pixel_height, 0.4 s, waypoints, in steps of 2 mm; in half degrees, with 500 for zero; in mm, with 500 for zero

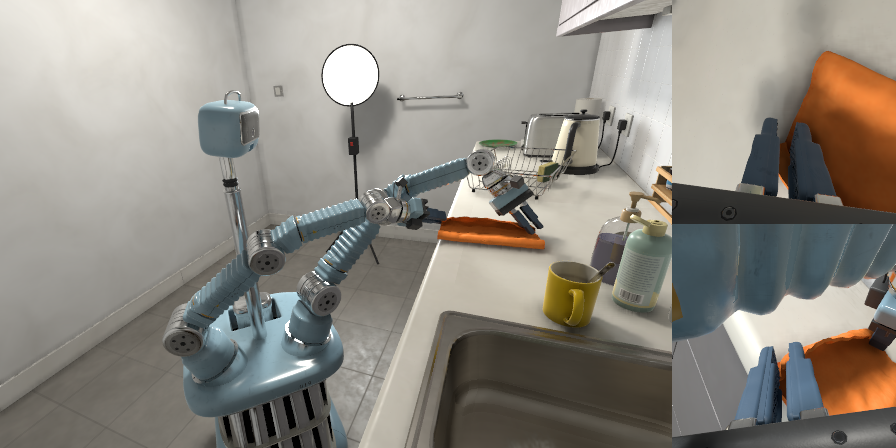R 279 418 977, 90 33 29, 44 -67 -60, 11. L 501 419 871, 54 74 -41, -83 55 -8, 14. Camera 1350, -3 39 92, 100 7 0

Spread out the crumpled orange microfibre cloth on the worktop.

R438216466500500500512 L533225466500500500509
